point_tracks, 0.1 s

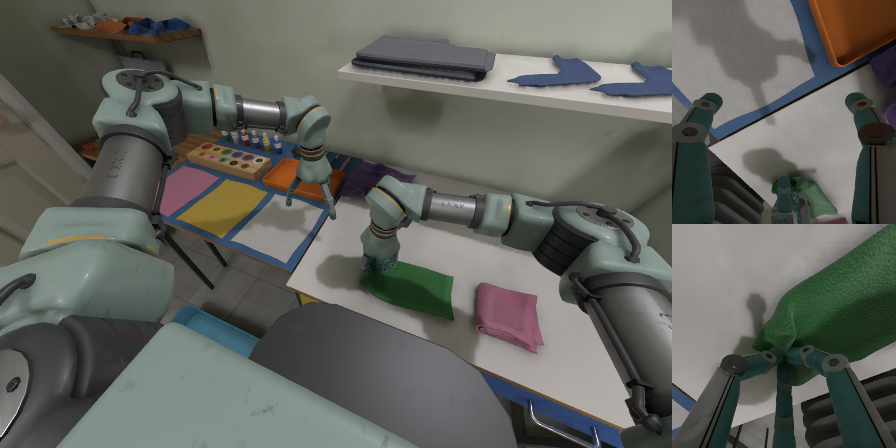R 105 111 610, 0 67 75, 13 74 -66, 5, tips 0 -9 145, 9 6 144, -11 7 147. L -59 -72 672, 0 67 74, 39 -69 62, 142, tips 0 82 147, 71 -41 146, -71 -41 147. Base. Head 22 48. Camera 1322, 0 -67 -75
0: (380.1, 236.4, 0.520)
1: (372.4, 259.8, 0.618)
2: (374.7, 267.9, 0.601)
3: (0.000, -0.009, 0.145)
4: (0.009, 0.006, 0.144)
5: (-0.011, 0.007, 0.147)
10: (312.4, 164.4, 0.583)
11: (326.5, 183.3, 0.722)
12: (302.7, 217.0, 0.622)
13: (0.000, 0.082, 0.147)
14: (0.071, -0.041, 0.146)
15: (-0.071, -0.041, 0.147)
base: (0.000, 0.000, 0.000)
head: (0.383, 0.837)

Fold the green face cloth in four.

0: (387.3, 234.9, 0.507)
1: (377.9, 257.9, 0.607)
2: (381.2, 268.6, 0.585)
3: (0.000, 0.010, 0.134)
4: (-0.013, -0.008, 0.128)
5: (0.016, -0.009, 0.126)
10: (312.4, 164.4, 0.583)
11: (326.5, 183.3, 0.722)
12: (302.6, 217.0, 0.622)
13: (0.000, 0.082, 0.146)
15: (-0.071, -0.041, 0.146)
head: (0.381, 0.838)
